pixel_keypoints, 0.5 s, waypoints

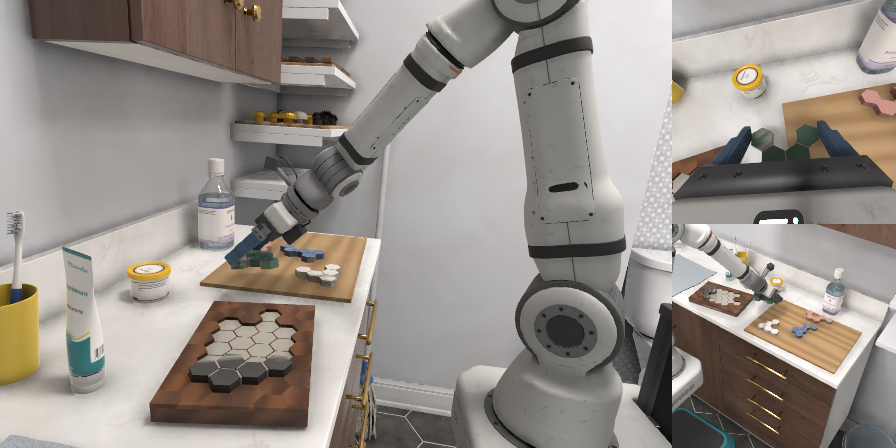R -165 49 753, -75 61 25, 20 -15 97, 93. Camera 1213, 6 -97 -24

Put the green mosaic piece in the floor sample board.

R449486326386557409439551372
